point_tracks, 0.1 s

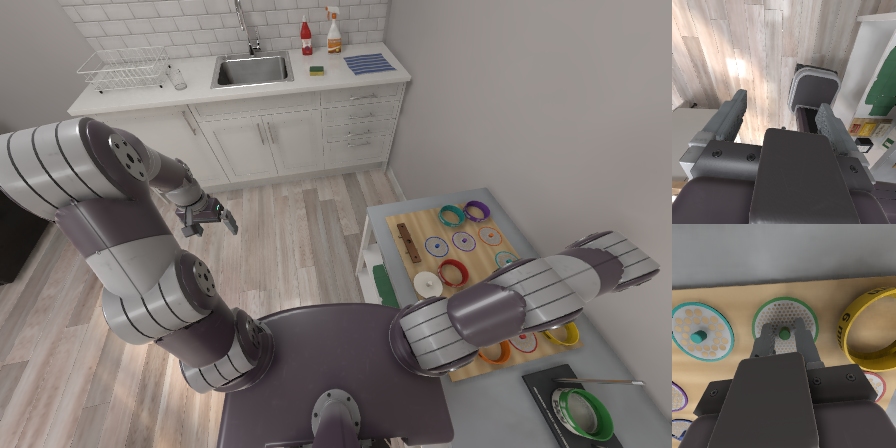R 682 232 777, 20 48 85, 33 79 -52, 30. L -357 19 673, 0 55 83, 100 -5 3, 94. Base. Camera 802, 0 -55 -83
0: (553.5, 281.0, 0.675)
1: (526.2, 283.4, 0.790)
2: (537.4, 296.9, 0.764)
10: (195.3, 204.3, 0.573)
11: (235.3, 228.3, 0.675)
12: (196.7, 230.2, 0.671)
base: (0.000, 0.000, 0.000)

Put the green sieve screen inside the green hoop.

0: (553.4, 280.8, 0.675)
1: (529.0, 286.6, 0.783)
2: (534.4, 293.1, 0.771)
10: (195.2, 204.3, 0.573)
11: (235.2, 228.2, 0.675)
12: (196.7, 230.2, 0.671)
